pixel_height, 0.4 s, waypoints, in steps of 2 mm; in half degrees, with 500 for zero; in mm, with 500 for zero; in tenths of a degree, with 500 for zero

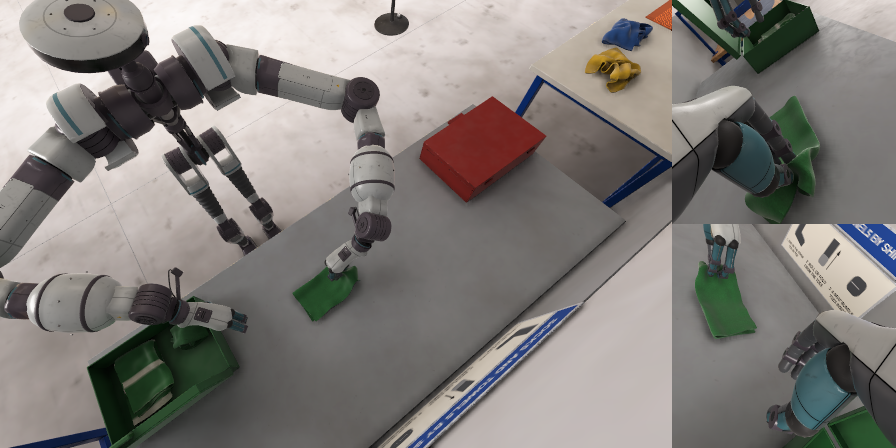R -398 999 151, 4 100 0, 97 -4 -24, 48, tips 22 24 153, 30 92 154, 6 93 154. L -65 1094 337, -5 100 -4, 79 6 61, 1, tips 18 -44 153, 31 -63 155, 6 -68 155. Base. Camera 1988, -6 90 42, 100 7 0

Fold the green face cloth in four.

R230319495500500500501t500500500i500501500m500500500 L339268447500500500499t508466486i498521490m501511494 B500500500
